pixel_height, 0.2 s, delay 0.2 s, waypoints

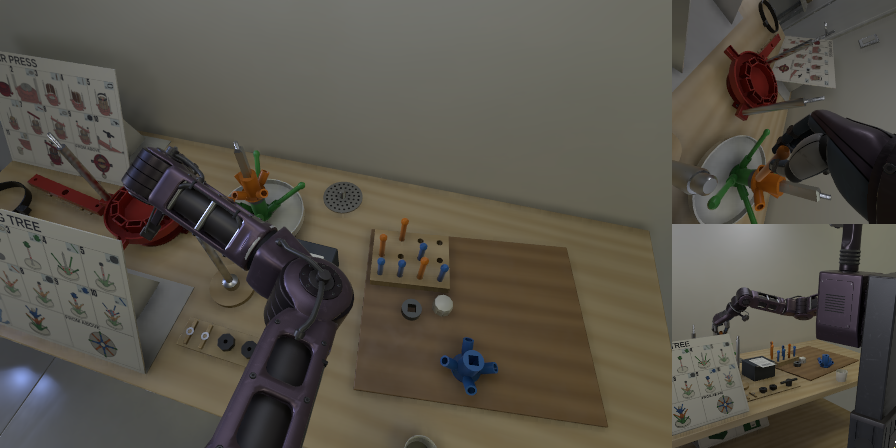R -279 522 434, 32 89 31, -76 5 64, 5, tips 14 28 104, 20 46 105, 6 46 105, -8 36 47, -18 35 43. Base. Camera 747, -4 83 56, 100 5 0

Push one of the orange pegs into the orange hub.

R199192209500493496495t498509497i499496499m499492496r500500500l500500500 B500500500
